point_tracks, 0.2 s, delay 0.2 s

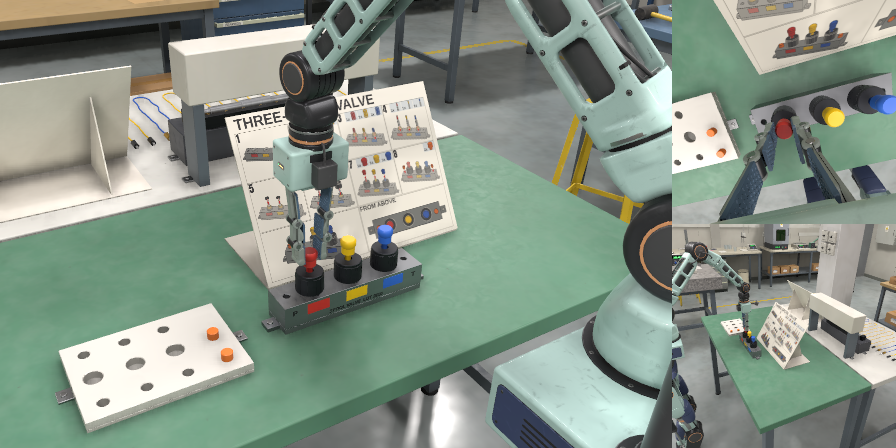R -42 37 1066, -3 86 52, 86 -24 45, 24. Base. Camera 695, 2 -86 -50
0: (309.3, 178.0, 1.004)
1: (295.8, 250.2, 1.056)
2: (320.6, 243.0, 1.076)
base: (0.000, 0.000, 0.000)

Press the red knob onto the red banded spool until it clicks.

0: (309.9, 180.0, 1.005)
1: (303.3, 250.2, 1.062)
2: (315.0, 246.7, 1.071)
